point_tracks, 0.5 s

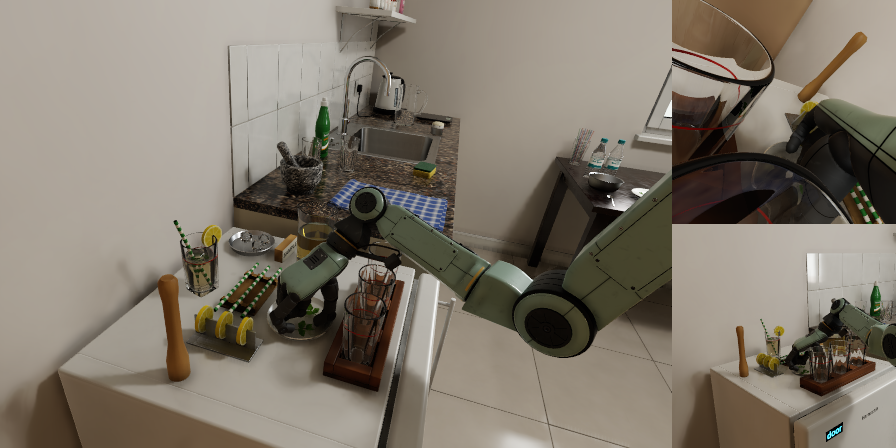R -64 199 745, -17 90 40, -83 9 -55, 24, tips 23 26 128, 22 86 130, 8 52 90, -13 48 79. Camera 527, 9 -89 -45
0: (310.5, 273.9, 0.697)
1: (311.6, 324.6, 0.757)
2: (291.4, 330.0, 0.733)
3: (0.023, 0.026, 0.128)
4: (0.022, 0.086, 0.130)
5: (0.008, 0.052, 0.090)
6: (-0.013, 0.048, 0.079)

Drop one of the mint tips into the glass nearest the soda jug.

0: (310.3, 275.1, 0.698)
1: (311.3, 325.6, 0.758)
2: (291.2, 331.1, 0.735)
5: (0.008, 0.052, 0.089)
